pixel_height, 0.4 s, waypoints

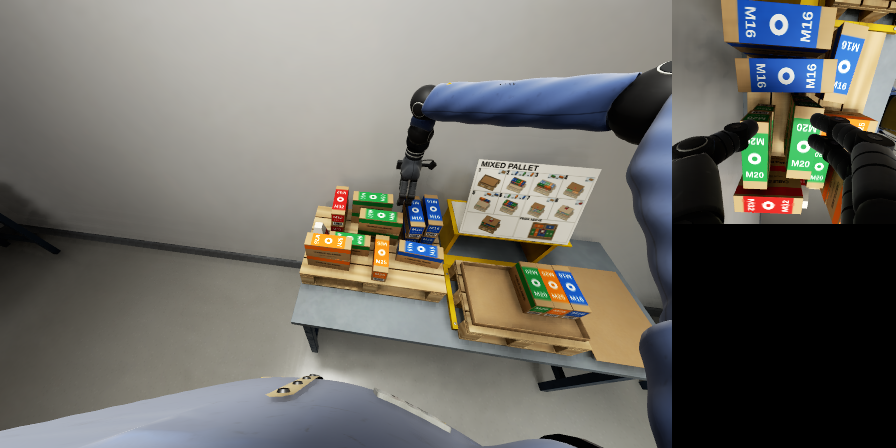R 265 650 700, 0 100 -1, -13 -1 -99, 67, tips 0 -45 176, 15 44 178, -15 44 178. Base. Camera 993, 0 77 64, 100 0 0

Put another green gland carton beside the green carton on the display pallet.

R376186329501500500503t500499500i500501500m500501500 B500500500
